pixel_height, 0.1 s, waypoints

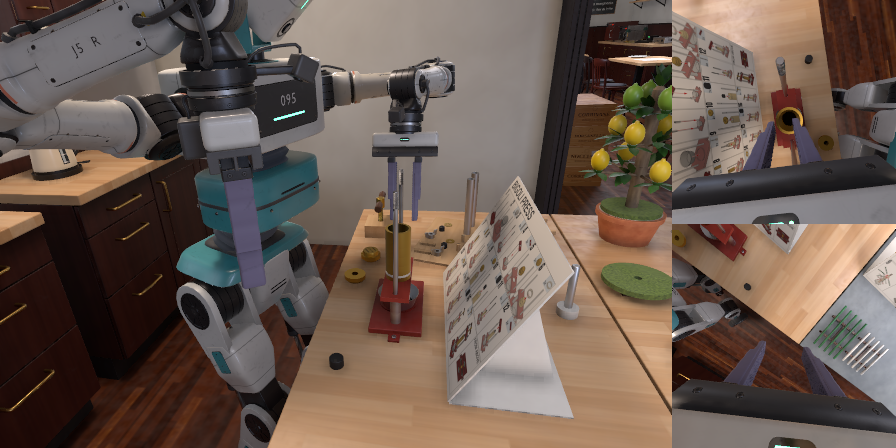R -110 221 414, 0 100 0, 29 0 -96, 68. L 122 344 807, -5 96 -26, -98 1 21, 32. Base. Camera 571, -2 41 91, 100 6 0

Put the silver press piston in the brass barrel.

R249257350500500500500 L403213226501500500496 B500500500
